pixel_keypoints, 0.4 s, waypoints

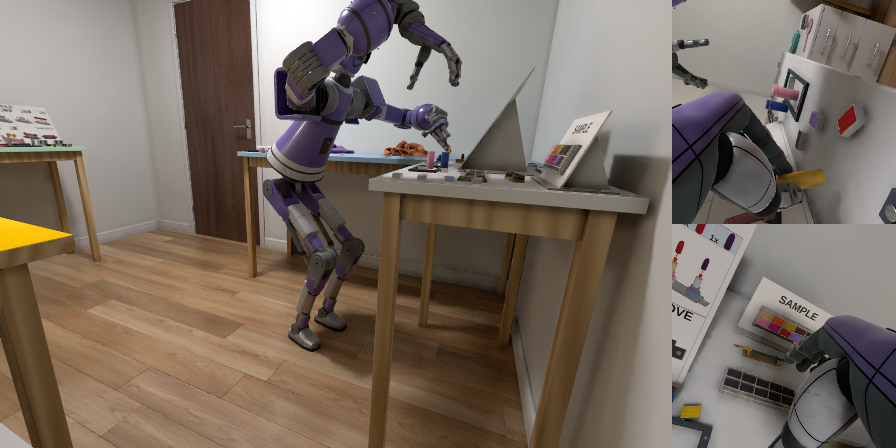R 245 -359 797, -2 97 26, 78 18 -60, 96, tips 15 -12 123, 21 106 124, 4 106 125, -13 107 122. L 423 -287 1188, 37 86 -34, 63 3 78, 2, tips 16 -35 125, 16 -61 125, 7 -45 63, -10 -42 56. Base. Camera 929, 2 -97 -26

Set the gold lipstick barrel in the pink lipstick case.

R599210500 L590356510608386496606386505t503489497i501509497m500500500r500499499 B500500500
